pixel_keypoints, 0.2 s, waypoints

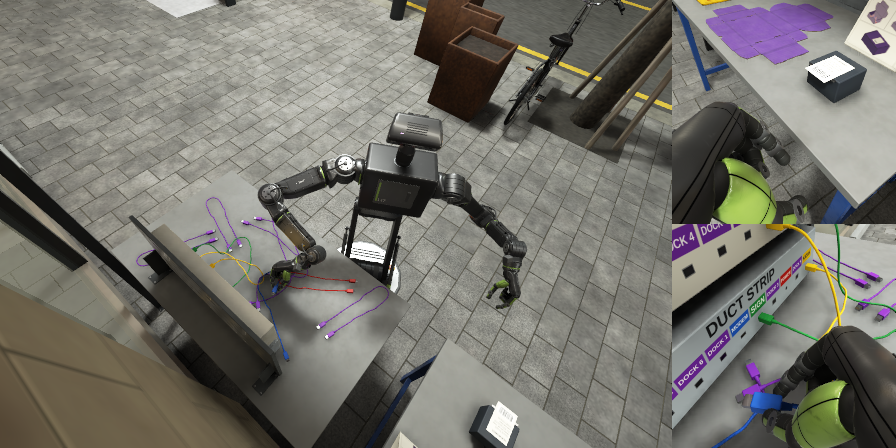R -238 248 1240, -33 88 34, -88 -42 22, 4, tips 17 33 124, 16 59 125, 7 45 62, -10 43 56, -22 42 51. L 626 305 1225, -56 69 45, -54 -72 43, 18, tips 15 -24 124, 15 -70 125, 6 -44 74, -9 -40 66, -21 -39 59. Base. Camera 1310, 8 -56 -82

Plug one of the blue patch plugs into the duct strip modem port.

R441547518432583521429581520t500515495i502486495m500500500r500500500l501499501 L681586500651605502661621498t500499500i500500500m500500500r500500499l500499499 B500500500
